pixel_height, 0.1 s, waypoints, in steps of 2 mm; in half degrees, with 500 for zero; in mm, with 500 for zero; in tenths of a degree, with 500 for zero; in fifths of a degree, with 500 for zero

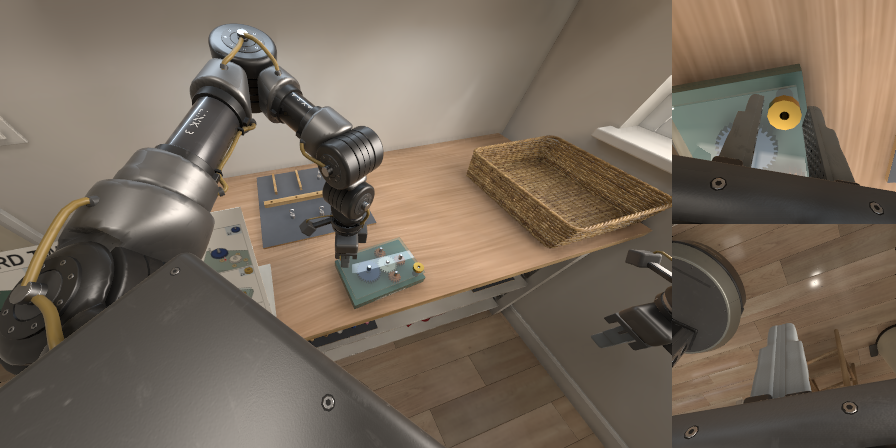R 472 430 106, 0 100 0, 99 0 17, 0. L 23 483 314, 0 100 0, 3 0 100, 33. Base. Head 33 49. Camera 1390, 0 75 66, 100 0 0

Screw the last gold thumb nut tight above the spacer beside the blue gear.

R604339480 L344255454500499500480 B500500499
